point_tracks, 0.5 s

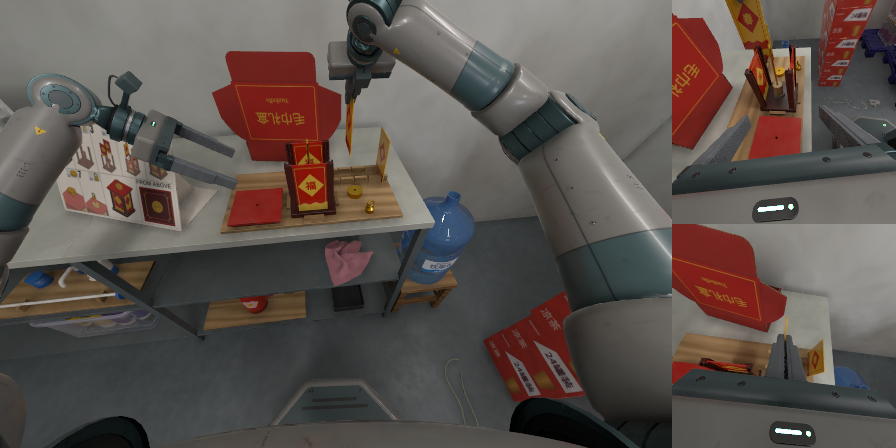R 38 -335 593, -8 -4 100, 99 -9 8, 2. L -256 -139 538, 72 24 65, 33 70 -63, 128. Base. Camera 1350, 0 -67 -74
0: (357.6, 66.8, 0.473)
1: (345.1, 96.8, 0.592)
2: (353.4, 96.4, 0.594)
10: (168.5, 141.1, 0.461)
11: (229.5, 183.3, 0.492)
12: (227.8, 149.9, 0.585)
base: (0.000, 0.000, 0.000)

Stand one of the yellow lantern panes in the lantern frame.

0: (334.6, 22.1, 0.364)
1: (325.4, 69.8, 0.482)
2: (334.7, 69.5, 0.484)
10: (168.5, 141.1, 0.461)
11: (229.5, 183.3, 0.492)
12: (227.8, 149.8, 0.585)
